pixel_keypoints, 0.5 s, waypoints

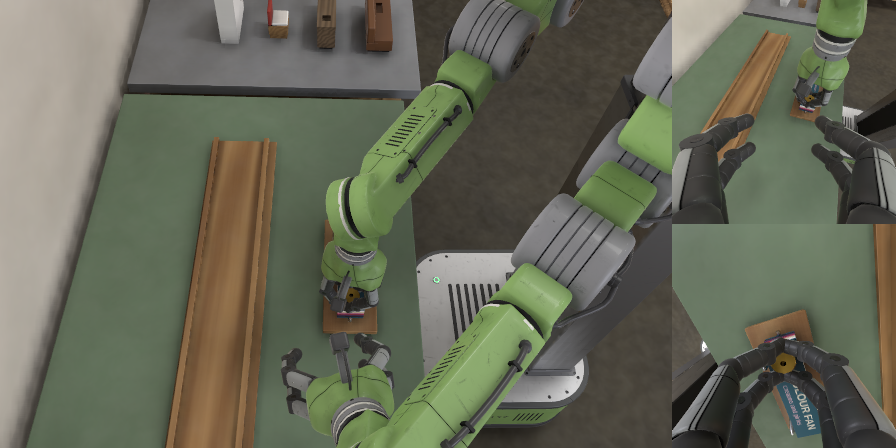R 24 116 970, -3 55 84, -96 -25 13, 0, tips 20 -3 145, 18 3 144, -18 4 144, -18 -2 145. L -6 175 759, -19 -19 96, 97 -20 16, 67, tips 18 42 147, 18 -41 147, -18 -42 147, -18 42 146. Base. Camera 931, 3 -55 -84

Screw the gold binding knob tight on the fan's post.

R518551502519611500509601503t498529479i500459466m500460467r500541464 L515773500529691500459717499t500500500i500500500m500500500r500500500 B500500500
